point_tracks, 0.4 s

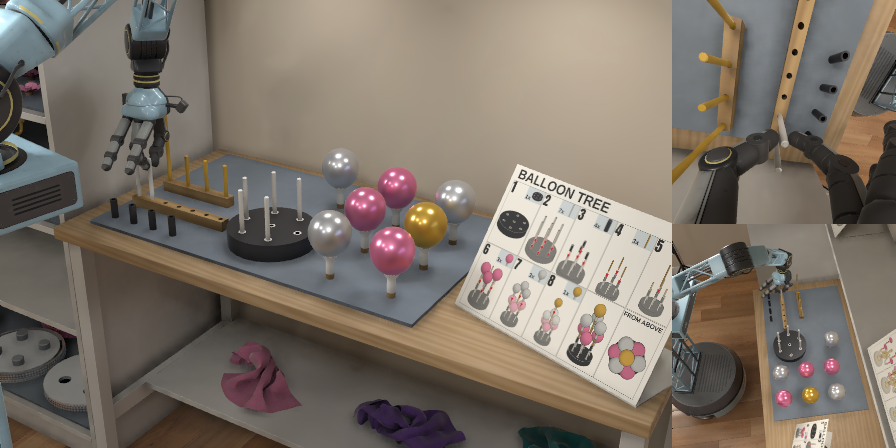R -441 -152 2124, -4 94 34, -38 30 -88, 11, tips 0 -19 175, 30 124 157, 0 16 178, -30 125 157. Camera 910, 0 -90 -43
0: (146.7, 108.6, 2.083)
1: (152.0, 157.0, 2.138)
2: (144.7, 160.1, 2.110)
3: (0.000, -0.019, 0.175)
4: (0.030, 0.124, 0.157)
5: (0.000, 0.016, 0.178)
6: (-0.030, 0.125, 0.157)

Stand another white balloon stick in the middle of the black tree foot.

0: (146.6, 107.8, 2.082)
1: (150.6, 156.7, 2.132)
2: (145.9, 158.8, 2.115)
3: (0.000, -0.010, 0.173)
4: (0.030, 0.121, 0.160)
5: (0.000, 0.001, 0.173)
6: (-0.030, 0.121, 0.160)
